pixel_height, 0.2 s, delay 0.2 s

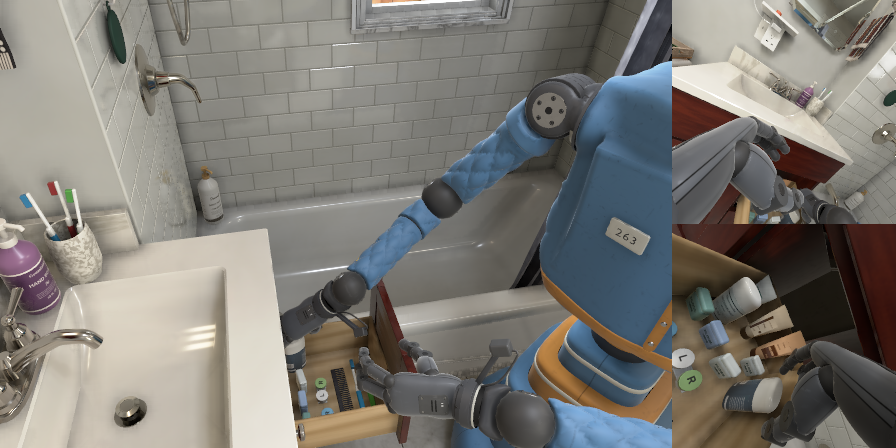R -99 945 731, -20 90 39, -89 0 -46, 45, tips 17 4 124, 27 87 125, 6 44 75, -13 40 67. L 76 647 468, -34 33 88, 93 0 36, 52, tips 17 -12 124, 27 -81 125, 6 -81 124, -13 -40 67. Camera 1070, 0 63 77, 100 0 0

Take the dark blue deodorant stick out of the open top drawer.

R294339108500500500497t500502500i500496500m500499499r500500499 L385352423500500500501t500500500i500500500m500499500r500500499
